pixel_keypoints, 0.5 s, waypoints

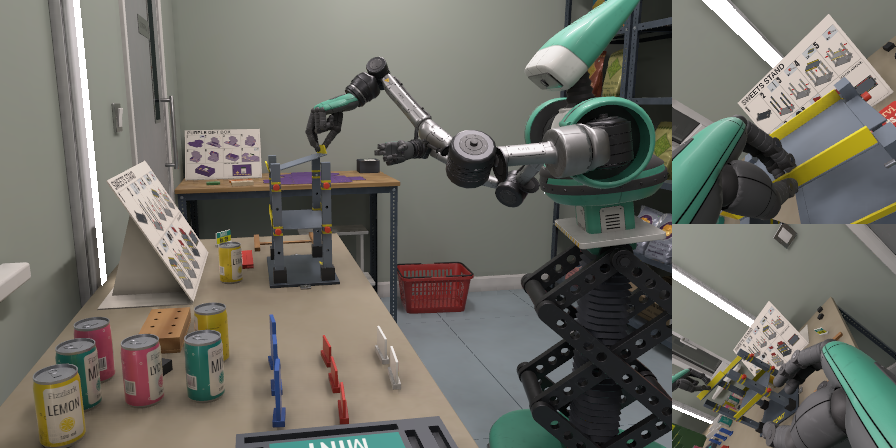R 176 -234 1865, -14 19 -97, -99 7 15, 37, tips 15 21 125, 24 72 126, 7 73 126, -10 40 66, -21 39 60. L -36 -185 1414, -18 98 7, 96 17 21, 0, tips 16 -41 123, 24 -52 125, 7 -54 125, -10 -43 56, -22 -42 51. Base. Camera 1229, -2 -98 -20

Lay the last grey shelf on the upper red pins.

R556384500565386500544389500t500499500i500500500m500500500r500500500l500500500 L493314505488389505480387505t508460475i493525486m497523485r500501500l501500500 B500500500
